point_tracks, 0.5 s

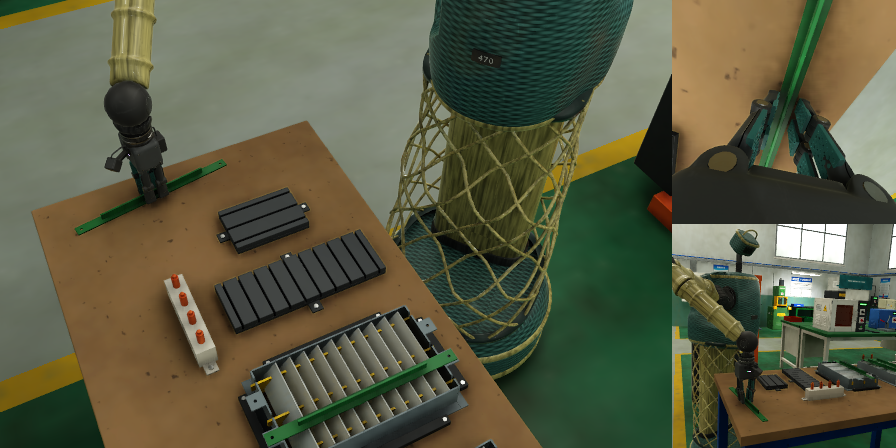R -394 -77 1577, 1 66 75, -59 -61 54, 24. Base. Camera 1166, 0 -65 -76
0: (139.5, 145.7, 1.486)
1: (156.0, 192.9, 1.565)
2: (146.7, 181.0, 1.588)
base: (0.000, 0.000, 0.000)

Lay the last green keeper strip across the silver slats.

0: (140.4, 145.9, 1.486)
1: (153.7, 189.8, 1.571)
2: (149.5, 184.4, 1.582)
